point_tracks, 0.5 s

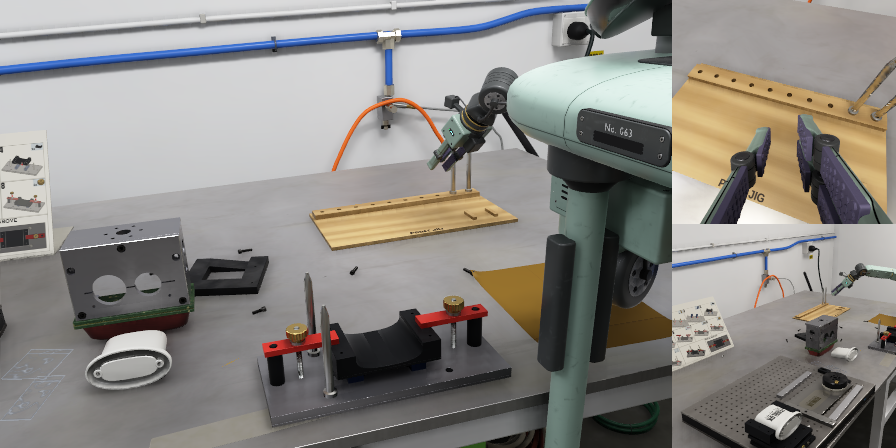R 238 -144 1385, -33 48 82, 85 -23 48, 26. Base. Camera 516, -6 -94 -35
0: (465.6, 128.3, 1.288)
1: (431.3, 161.7, 1.375)
2: (446.6, 158.1, 1.396)
base: (0.000, 0.000, 0.000)

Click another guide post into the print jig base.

0: (474.9, 129.1, 1.396)
1: (450.1, 157.8, 1.499)
2: (467.1, 155.5, 1.508)
